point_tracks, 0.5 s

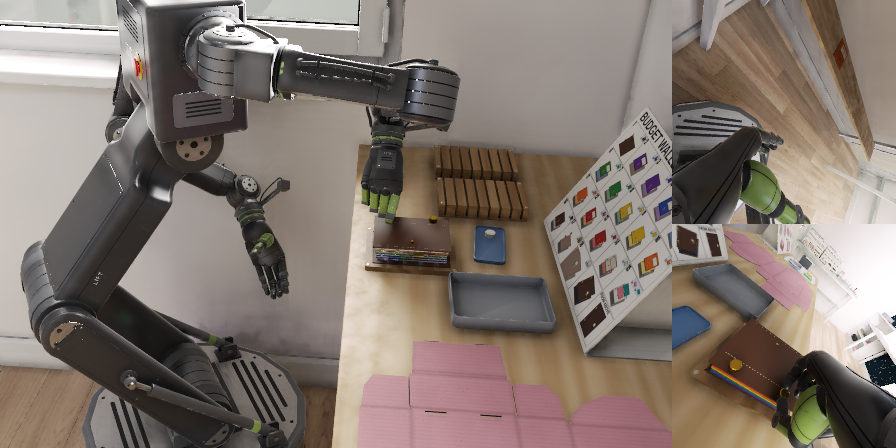R 102 -9 1577, -3 86 51, -10 50 -86, 3, tips 18 34 106, 18 59 108, 7 44 69, -10 40 61, -21 40 56. L -146 106 1794, 1 57 -82, -51 -70 -50, 96, tips 15 12 123, 21 -106 124, 4 -106 125, -13 -107 122, -28 -104 102. Base. Camera 1616, 3 -86 -51
0: (392.3, 162.3, 1.516)
1: (388.5, 215.6, 1.587)
2: (387.9, 221.5, 1.567)
3: (0.018, 0.034, 0.106)
4: (0.018, 0.059, 0.108)
5: (0.007, 0.044, 0.069)
6: (-0.010, 0.040, 0.061)
7: (-0.021, 0.040, 0.056)
10: (270.8, 239.0, 1.892)
11: (253.2, 253.3, 1.765)
12: (282.5, 289.0, 1.823)
13: (0.015, 0.012, 0.123)
14: (0.021, -0.106, 0.124)
15: (0.004, -0.106, 0.125)
16: (-0.013, -0.107, 0.122)
17: (-0.028, -0.104, 0.102)
base: (0.000, 0.000, 0.000)

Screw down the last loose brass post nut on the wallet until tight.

0: (393.3, 161.9, 1.518)
1: (393.4, 217.1, 1.583)
2: (383.9, 218.7, 1.576)
3: (0.019, 0.046, 0.100)
4: (0.021, 0.046, 0.101)
5: (0.007, 0.044, 0.064)
6: (-0.010, 0.041, 0.057)
7: (-0.021, 0.041, 0.052)
10: (270.7, 239.0, 1.892)
11: (253.0, 253.3, 1.765)
12: (282.3, 289.0, 1.823)
